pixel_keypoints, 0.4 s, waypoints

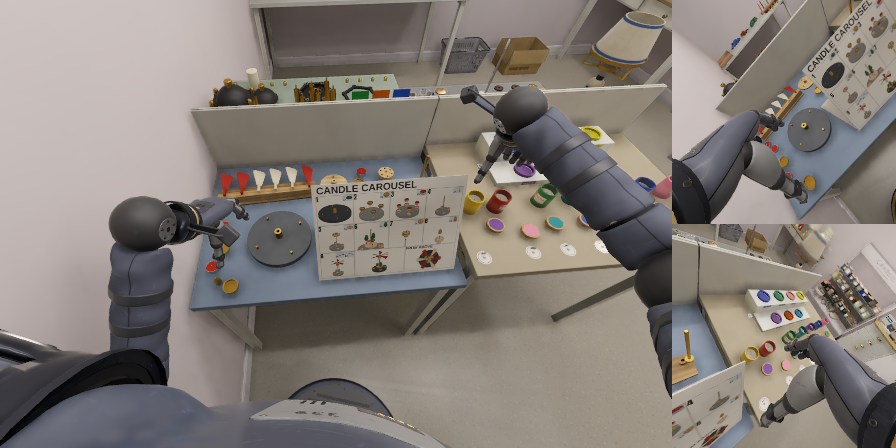R 366 -131 658, 0 57 82, 79 -50 35, 96, tips 15 -12 123, 21 106 124, 4 106 125, -13 107 122, -28 104 102. L -216 29 590, 0 57 82, -19 81 -56, 96, tips 15 12 123, 23 -106 124, 6 -106 125, -10 -40 70, -22 -38 62. Base. Head 11 55. Camera 1576, 0 -57 -82

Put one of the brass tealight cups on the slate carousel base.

R684348500 L370460526382542534399488510t500484501i500518501m500516500r500500496l501499498 B500500500
